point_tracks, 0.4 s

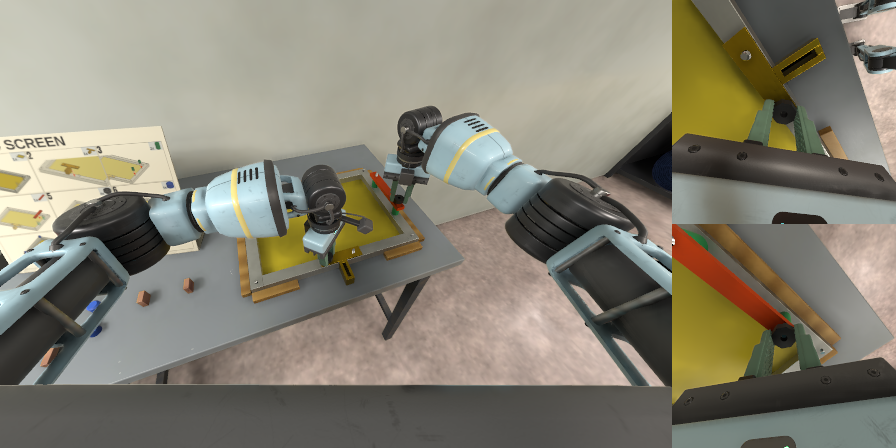R 182 -76 645, 0 67 74, 97 19 -17, 27. L -22 79 558, 1 67 74, -43 67 -60, 27. Base. Head 0 48. Camera 517, 0 -67 -74
0: (408.4, 159.9, 0.556)
1: (390.0, 195.1, 0.649)
2: (406.5, 197.9, 0.641)
10: (324.2, 222.3, 0.469)
11: (321.8, 262.0, 0.544)
12: (330.4, 247.8, 0.572)
base: (0.000, 0.000, 0.000)
head: (0.002, 0.838)

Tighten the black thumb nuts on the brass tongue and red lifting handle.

0: (408.6, 160.2, 0.555)
1: (394.4, 192.5, 0.657)
2: (402.4, 201.2, 0.632)
10: (323.7, 222.0, 0.468)
11: (317.7, 255.7, 0.555)
12: (333.8, 252.6, 0.561)
head: (0.003, 0.839)
